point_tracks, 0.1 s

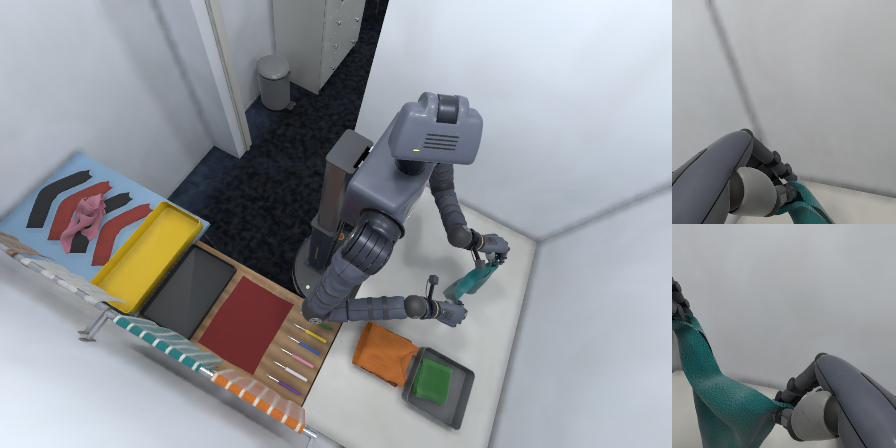R 431 284 1066, 49 -1 87, 81 37 -45, 0, tips 15 42 124, 22 51 126, 6 50 125, -12 47 122, -27 49 109. L 562 130 1045, 39 60 70, -91 35 21, 0, tips 14 -41 125, 22 -55 127, 2 -52 126, -13 -47 122, -28 -49 109. Base. Camera 2085, 12 -37 -92
0: (451.3, 312.0, 0.961)
1: (453.4, 301.4, 1.070)
2: (459.0, 304.2, 1.061)
3: (0.015, 0.042, 0.124)
4: (0.022, 0.051, 0.126)
5: (0.006, 0.050, 0.125)
6: (-0.012, 0.047, 0.122)
7: (-0.027, 0.049, 0.109)
10: (495.3, 240.9, 0.962)
11: (493.1, 261.1, 1.047)
12: (499.0, 259.2, 1.043)
13: (0.014, -0.041, 0.125)
14: (0.022, -0.055, 0.127)
15: (0.002, -0.052, 0.126)
16: (-0.013, -0.047, 0.122)
17: (-0.028, -0.049, 0.109)
base: (0.000, 0.000, 0.000)

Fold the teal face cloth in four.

0: (453.5, 311.0, 0.943)
1: (453.3, 302.4, 1.055)
2: (459.1, 304.8, 1.046)
3: (0.022, 0.087, 0.095)
4: (0.018, 0.023, 0.111)
5: (0.005, 0.037, 0.118)
10: (490.7, 238.0, 0.973)
11: (489.1, 258.8, 1.057)
12: (494.8, 256.9, 1.054)
13: (0.022, -0.088, 0.095)
14: (0.019, -0.025, 0.111)
15: (0.005, -0.038, 0.118)
16: (-0.013, -0.047, 0.121)
